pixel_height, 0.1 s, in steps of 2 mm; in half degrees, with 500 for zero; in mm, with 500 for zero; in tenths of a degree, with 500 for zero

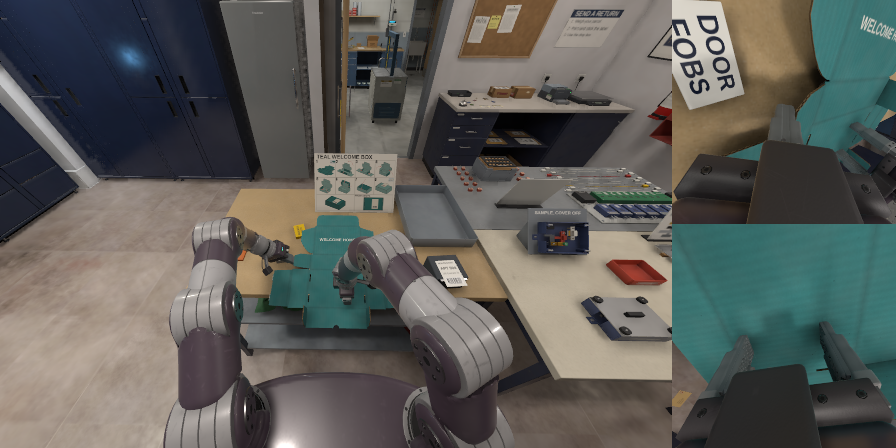R 44 774 440, 7 96 26, 1 -26 97, 80. L -173 747 559, 57 79 21, 82 -55 -17, 0. Base. Camera 1654, 0 69 72, 100 0 0

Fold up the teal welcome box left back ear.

R346290436501500500501 L297257465500500500501 B500500500
